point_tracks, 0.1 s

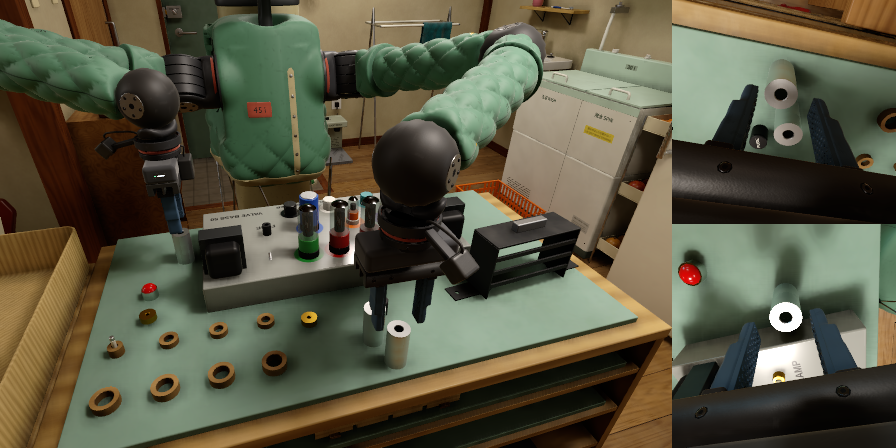R -282 -9 728, 0 86 51, -25 -50 83, 45. L 80 117 529, 0 86 51, -97 12 -22, 45. Base. Camera 470, 0 -86 -51
0: (160.3, 153.5, 0.667)
1: (173.8, 227.1, 0.701)
2: (176.4, 209.1, 0.756)
10: (406.3, 235.2, 0.468)
11: (373.5, 318.6, 0.522)
12: (421.2, 309.8, 0.536)
base: (0.000, 0.000, 0.000)

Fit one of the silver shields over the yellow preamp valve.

0: (161.4, 156.4, 0.670)
1: (174.6, 229.6, 0.704)
2: (177.2, 211.5, 0.759)
10: (406.4, 235.0, 0.468)
11: (373.4, 318.5, 0.522)
12: (421.2, 309.8, 0.536)
